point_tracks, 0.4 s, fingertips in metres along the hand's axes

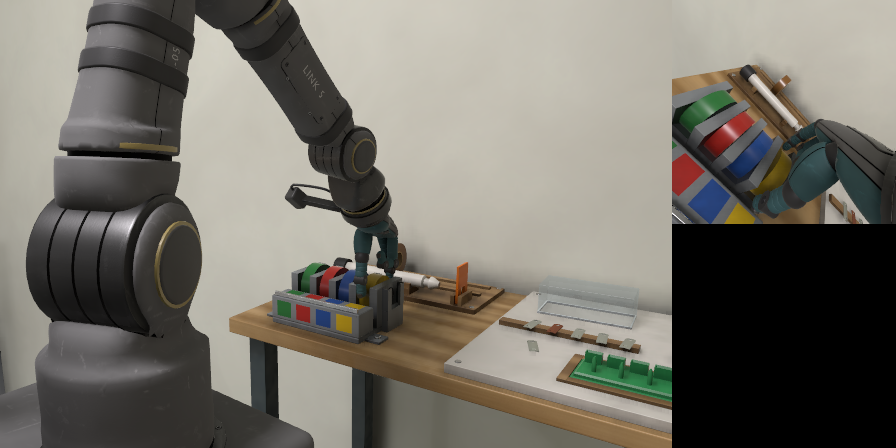R 56 80 849, -1 98 20, 56 -17 81, 44, tips 13 1 104, 13 78 106, 5 37 60. Base. Camera 301, 0 -98 -20
0: (377.3, 194.7, 0.824)
1: (363.3, 286.9, 0.823)
2: (387.1, 275.6, 0.875)
3 thumb: (0.013, 0.001, 0.104)
4 index: (0.013, 0.078, 0.106)
5 middle: (0.005, 0.037, 0.060)
base: (0.000, 0.000, 0.000)

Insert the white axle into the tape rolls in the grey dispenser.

0: (376.3, 159.5, 0.858)
1: (366.9, 247.0, 0.865)
2: (384.3, 239.5, 0.905)
3 thumb: (0.013, 0.013, 0.104)
4 index: (0.013, 0.067, 0.106)
5 middle: (0.005, 0.037, 0.062)
